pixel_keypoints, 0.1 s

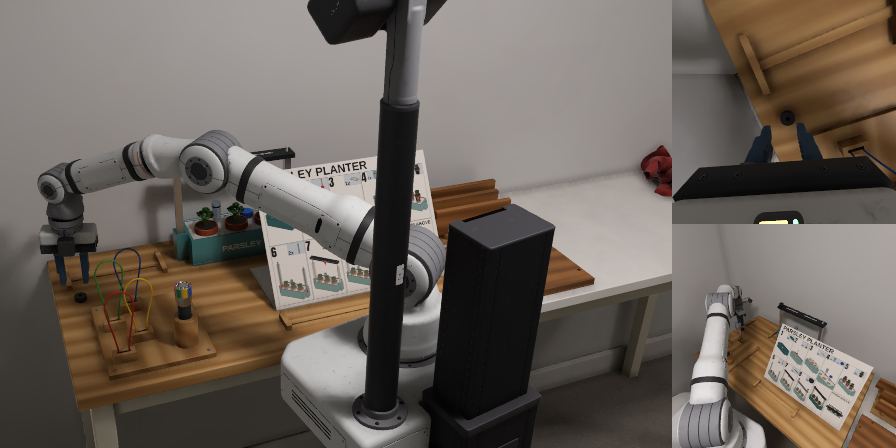R -564 115 1736, -3 88 47, 99 -4 13, 36. Base. Camera 984, 3 -89 -46

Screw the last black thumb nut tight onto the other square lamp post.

R234510502226583502253582502 B500500500
